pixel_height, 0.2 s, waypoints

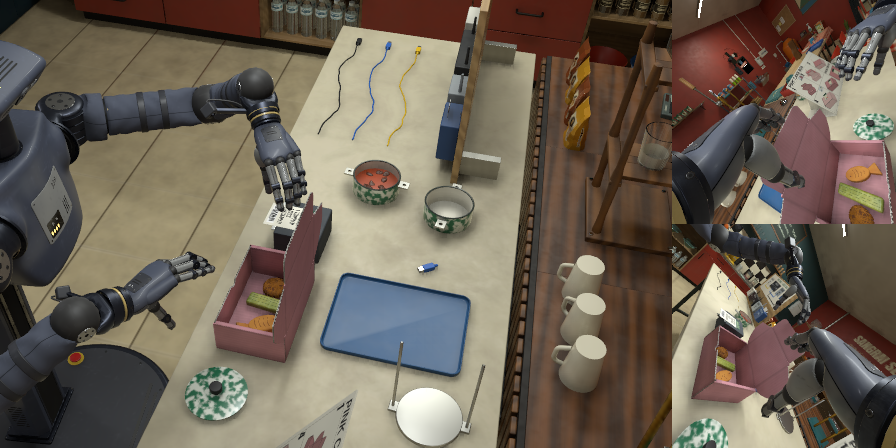R -243 1022 879, 54 79 30, 42 -56 71, 96, tips 15 -12 123, 21 106 124, 4 106 125, -13 107 122, -28 104 102. L -90 961 1081, 13 93 -35, -33 38 86, 91, tips 15 6 124, 21 -100 125, 4 -99 125, -12 -100 122, -28 -100 105. Base. Camera 1280, 2 69 72, 100 -3 0

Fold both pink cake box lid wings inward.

R193307202500494512500t500500500r500500500 L287190318500500500499t500500500i500500500m500500500r500500500l500500500 B500500500
